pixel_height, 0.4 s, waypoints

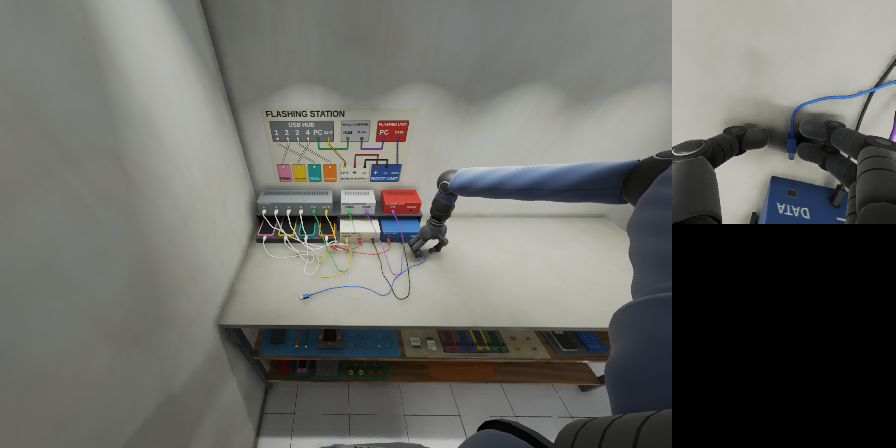R 394 748 681, 0 100 1, -98 0 -18, 34, tips 0 -29 159, 15 27 160, -15 27 160. Base. Camera 762, 0 65 76, 100 1 0

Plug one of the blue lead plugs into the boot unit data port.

R426252014500500500499t500500500i500500500m500500500 B500500500
